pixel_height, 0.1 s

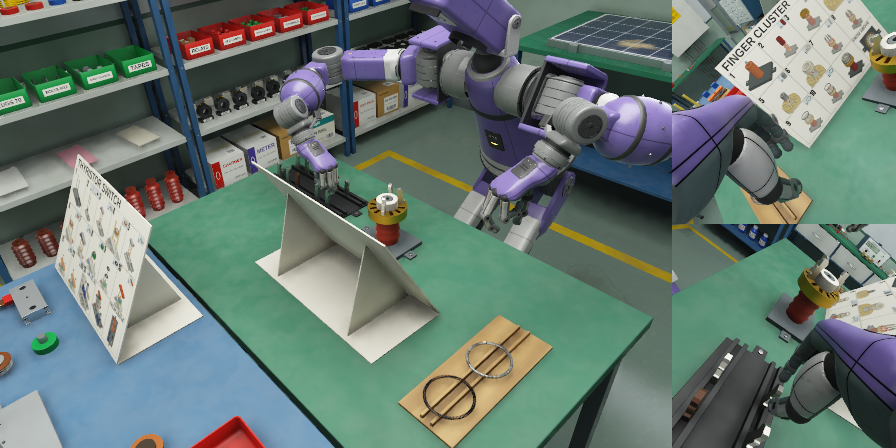R -76 727 1190, 1 100 0, 64 0 -77, 12, tips 15 28 124, 15 66 126, 7 44 75, -10 40 66. L 282 590 807, 0 100 0, 97 1 26, 33, tips 15 -22 124, 24 -71 125, 6 -71 125, -10 -40 66. Base. Camera 794, -4 58 81, 100 7 0

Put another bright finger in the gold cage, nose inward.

R326189063500500501499t500500500i500500500m500500500r500500499 L504220204500500500501t500500500i500500500m500500500r500500500 B500500500
